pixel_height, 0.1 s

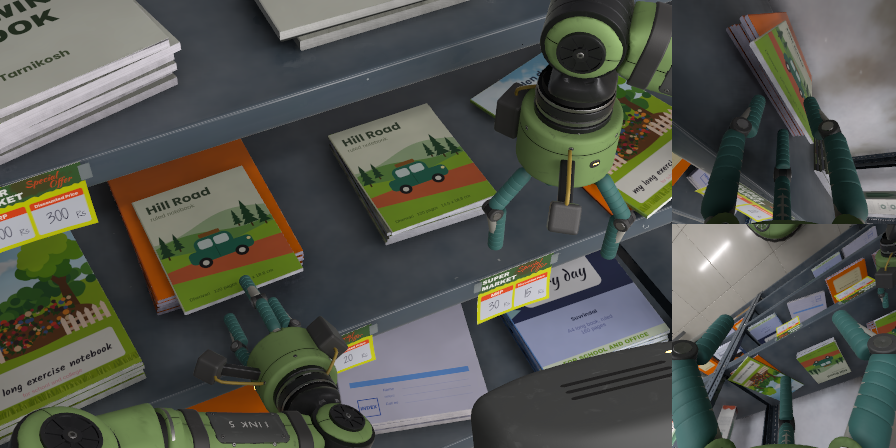R 180 749 680, 0 100 0, -92 0 -39, 102. L -117 969 767, -41 17 89, -7 -99 15, 47. Camera 1003, -2 74 68, 100 2 0

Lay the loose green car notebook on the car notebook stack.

R549226253 L244291033500499500500
